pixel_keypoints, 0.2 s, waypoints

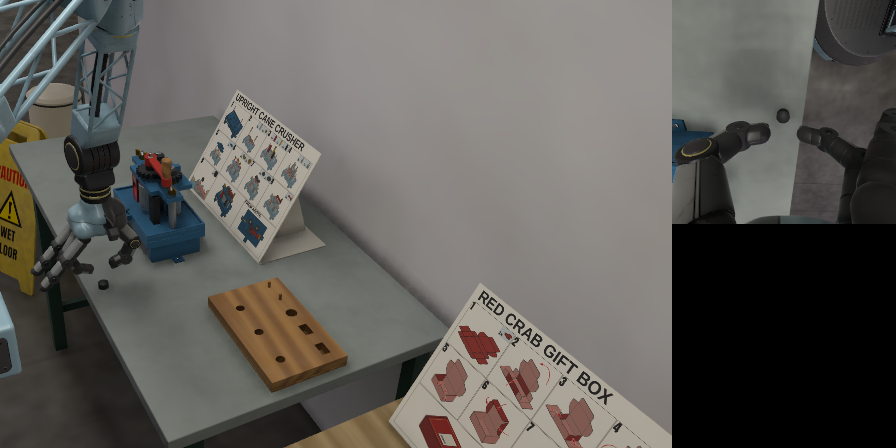R -504 95 1527, -10 85 51, -83 21 -51, 32, tips 0 -29 158, 30 124 158, 0 26 160, -30 124 158. Base. Camera 973, 10 -85 -52

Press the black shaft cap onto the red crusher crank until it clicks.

R263502505276569504256577506t500500500i500502499m500500500r500502499 B500500500
